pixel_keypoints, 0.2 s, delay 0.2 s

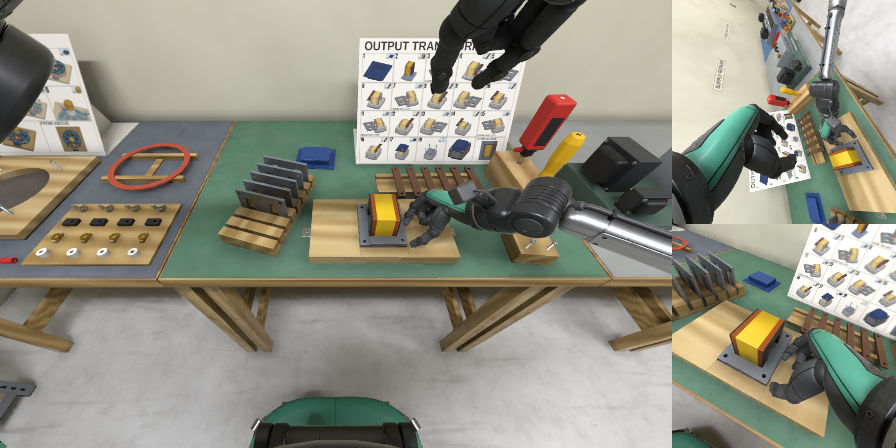R 156 14 514, -42 61 67, -11 -77 63, 25, tips 15 19 125, 15 74 125, 6 43 74, -10 40 66, -21 39 60. L 121 -138 235, -8 25 96, -98 16 -13, 15, tips 15 -26 124, 15 -68 126, 6 -44 74, -10 -40 66, -22 -39 59. Base. Head 0 42. Camera 448, 0 -64 -77

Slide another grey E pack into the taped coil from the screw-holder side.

R622443486582520484574491492t499499499i501500500m500500500r500500499l500500500 L721106728602303622628300618t500499500i500503500m500500499r500499500l501500500 B500500500
